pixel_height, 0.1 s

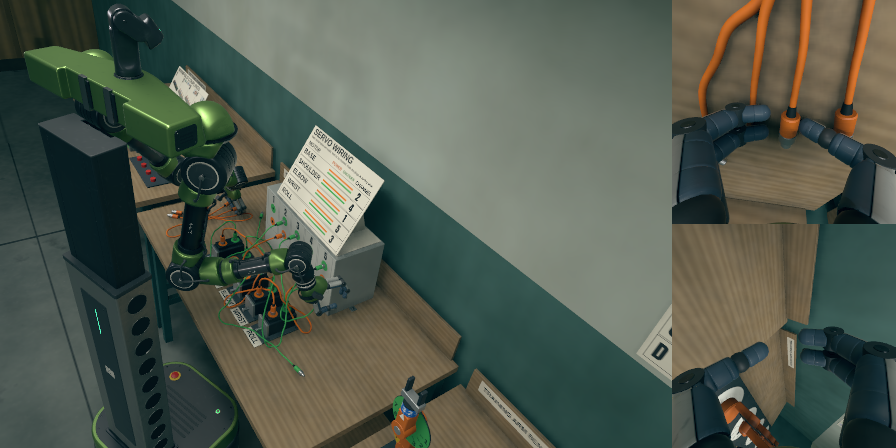R 144 1124 1132, 79 57 23, 47 -81 36, 30, tips 0 -24 129, 12 22 130, -12 23 130. L -302 1357 1884, 14 99 7, -67 4 74, 28, tips 0 23 129, 12 -21 130, -12 -22 131. Base. Camera 1359, 7 59 81, 99 -11 0

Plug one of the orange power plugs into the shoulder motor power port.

R340300235500500500500t500500500i500500500m500500500 L235211000500500500501t500500501i500499500m500500500 B500500500
